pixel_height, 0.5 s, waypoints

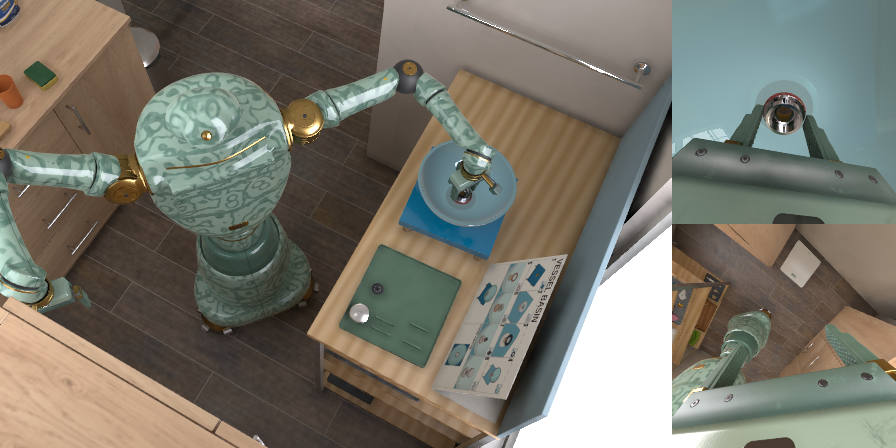R -604 1434 437, 0 100 0, -93 0 -37, 110. L 403 1667 878, 0 100 1, -87 0 -50, 57. Base. Camera 1808, 2 91 42, 100 -2 0

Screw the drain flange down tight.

R059310373 L462191140500500500473 B500500500
